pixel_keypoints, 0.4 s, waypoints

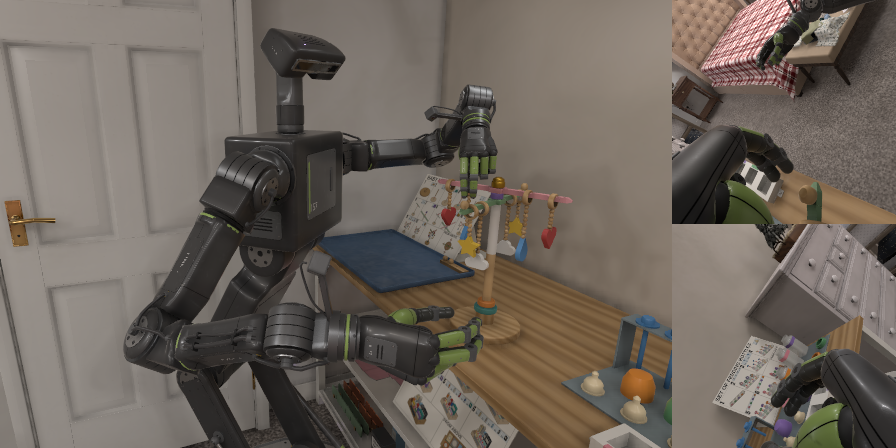R 163 130 594, 84 -14 53, 55 30 -78, 30, tips 15 24 125, 24 69 126, 6 69 125, -10 40 66, -22 39 59. L 294 -76 990, 5 98 21, 26 -22 94, 54, tips 15 -12 124, 24 -81 125, 6 -82 125, -10 -40 66, -21 -39 60. Base. Camera 1383, 0 -96 -27

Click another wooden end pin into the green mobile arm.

R551684500606630503636659497t500500500i500501500m500499500r500500499l500500500 L636366503624443507642451508t500500500i500500500m500500500r500500499l500500500 B500500500
